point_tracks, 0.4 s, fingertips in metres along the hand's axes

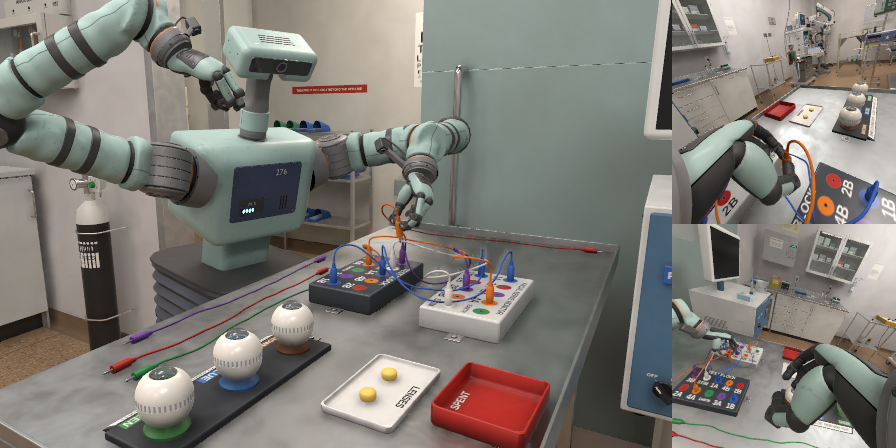R -163 -176 829, 37 77 52, 68 15 -71, 10, tips 14 23 90, 15 56 91, 5 36 63. L 107 9 908, -51 86 -6, -41 -18 89, 1, tips 16 -30 90, 15 -49 91, 5 -38 53. Base. Camera 1194, 0 -98 -21
0: (193.2, 38.9, 0.767)
1: (226.7, 111.4, 0.840)
2: (237.1, 111.4, 0.818)
3 thumb: (0.014, 0.023, 0.090)
4 index: (0.015, 0.056, 0.091)
5 middle: (0.005, 0.036, 0.063)
10: (431.8, 168.9, 0.914)
11: (394.0, 226.9, 0.917)
12: (400.3, 229.2, 0.898)
13 thumb: (0.016, -0.030, 0.090)
14 index: (0.015, -0.049, 0.091)
15 middle: (0.005, -0.038, 0.053)
base: (0.000, 0.000, 0.000)

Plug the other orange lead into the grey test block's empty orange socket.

0: (193.2, 38.9, 0.767)
1: (226.8, 111.4, 0.840)
2: (237.1, 111.4, 0.818)
4 index: (0.014, 0.056, 0.092)
5 middle: (0.005, 0.036, 0.062)
10: (421.3, 198.8, 0.932)
11: (379.9, 252.1, 0.921)
12: (386.4, 254.7, 0.904)
13 thumb: (0.018, -0.047, 0.079)
14 index: (0.019, -0.032, 0.080)
base: (0.000, 0.000, -0.001)
